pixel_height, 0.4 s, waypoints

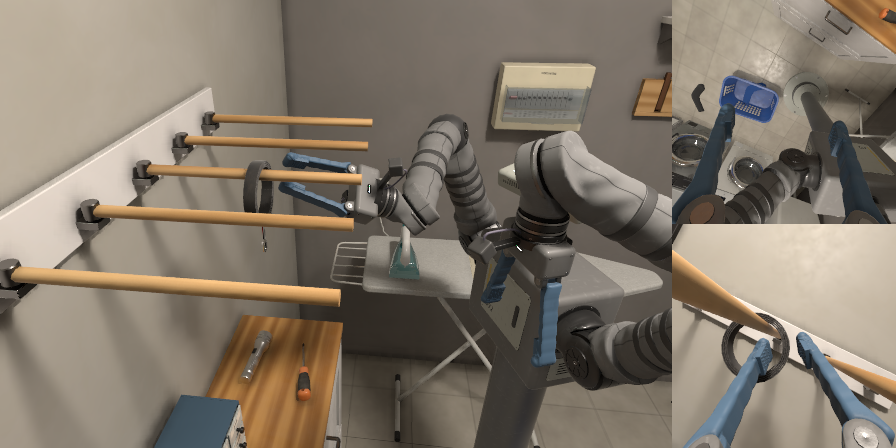R -80 303 717, -91 -38 -17, 9 -58 81, 34. L 267 465 514, 0 100 0, -22 0 98, 124. Camera 956, 0 49 87, 100 1 0

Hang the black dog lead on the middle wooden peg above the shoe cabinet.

R318194598499498482500 L515323492
